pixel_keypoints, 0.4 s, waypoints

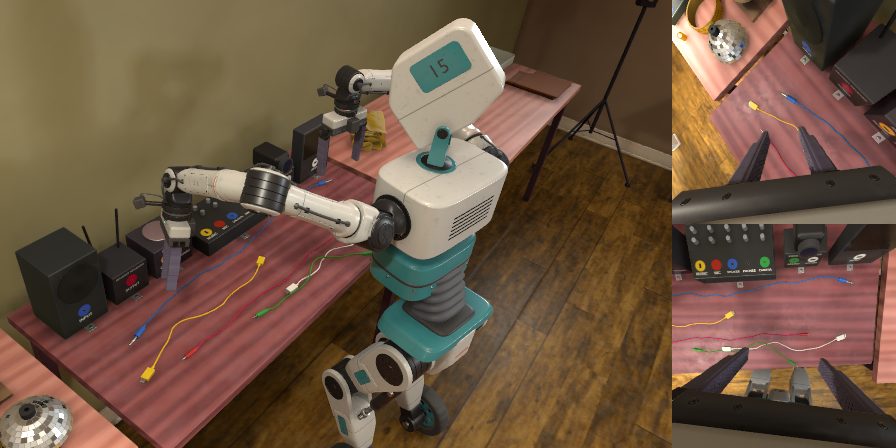R 8 -177 1661, -11 78 62, 72 -36 59, 128. L -410 135 1404, -20 92 34, -41 -39 82, 53. Base. Camera 1180, 11 -78 -61

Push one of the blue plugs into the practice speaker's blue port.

R507353500 L328531510316590496327605512 B500500500
